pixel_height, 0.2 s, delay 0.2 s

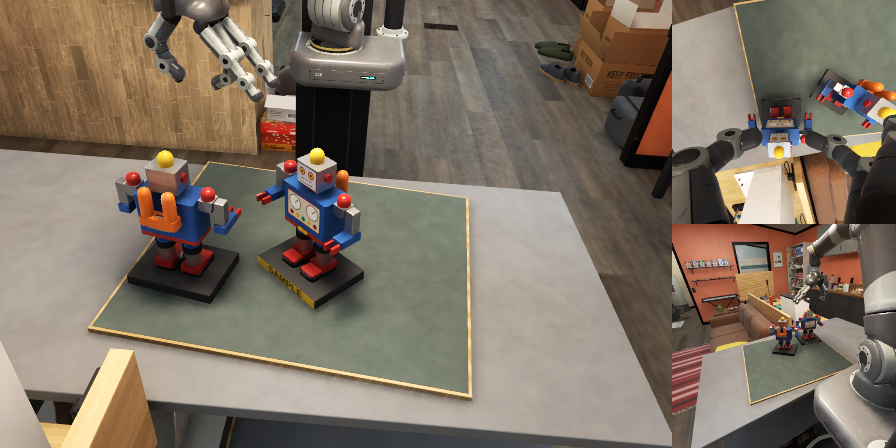R -215 383 892, 0 100 0, 94 0 -35, 53, tips 0 -39 162, 30 124 157, 0 37 164, -30 124 157. Base. Camera 752, 3 60 80, 100 -5 0

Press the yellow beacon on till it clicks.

done
